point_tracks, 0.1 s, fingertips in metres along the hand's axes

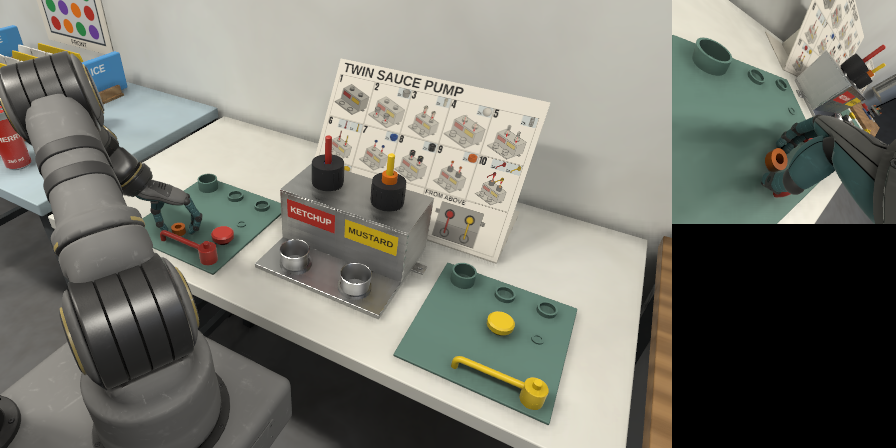R -306 6 982, -2 80 60, 99 -4 9, 38, tips 13 14 104, 20 65 106, 6 65 106. Base. Camera 616, 2 -80 -60
0: (165.9, 173.1, 0.910)
1: (161.7, 226.9, 0.979)
2: (192.2, 225.6, 0.985)
3 thumb: (0.013, 0.014, 0.104)
4 index: (0.020, 0.065, 0.106)
5 middle: (0.006, 0.065, 0.106)
base: (0.000, 0.000, 0.000)

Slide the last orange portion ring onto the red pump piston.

0: (165.8, 173.3, 0.910)
1: (161.9, 227.0, 0.979)
2: (191.6, 225.8, 0.985)
3 thumb: (0.013, 0.016, 0.104)
4 index: (0.020, 0.063, 0.105)
5 middle: (0.006, 0.063, 0.105)
